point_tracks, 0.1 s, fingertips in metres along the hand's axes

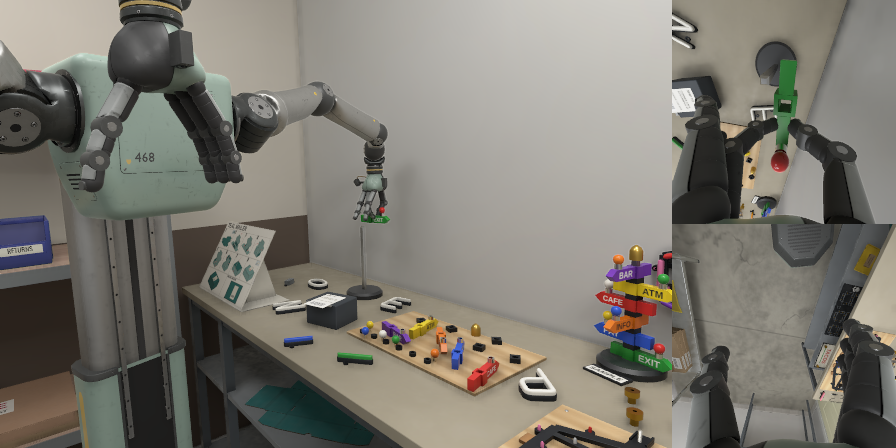R -181 -56 468, 4 99 13, 63 -13 77, 126, tips 0 -75 145, 23 74 147, 0 74 147, -23 74 147. L 145 -35 1597, 4 99 13, 73 -12 67, 8, tips 0 13 144, 23 -83 143, 0 -13 146, -23 -78 145. Base. Camera 485, -4 -99 -13
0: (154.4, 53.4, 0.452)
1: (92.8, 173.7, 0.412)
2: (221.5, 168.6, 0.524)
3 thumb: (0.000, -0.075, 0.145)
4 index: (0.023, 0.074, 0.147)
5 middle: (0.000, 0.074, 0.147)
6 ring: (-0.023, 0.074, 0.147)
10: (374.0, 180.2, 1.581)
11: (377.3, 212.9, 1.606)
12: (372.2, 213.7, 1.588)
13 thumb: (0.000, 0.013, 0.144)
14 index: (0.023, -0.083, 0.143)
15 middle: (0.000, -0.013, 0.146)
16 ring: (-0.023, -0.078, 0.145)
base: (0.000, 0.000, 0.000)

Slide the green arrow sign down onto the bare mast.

0: (154.5, 53.4, 0.452)
1: (93.1, 173.7, 0.412)
2: (221.7, 168.6, 0.524)
10: (369.3, 181.4, 1.576)
11: (372.1, 214.3, 1.599)
12: (368.3, 214.9, 1.586)
13 thumb: (0.000, -0.018, 0.125)
14 index: (0.023, -0.089, 0.140)
15 middle: (0.000, 0.033, 0.110)
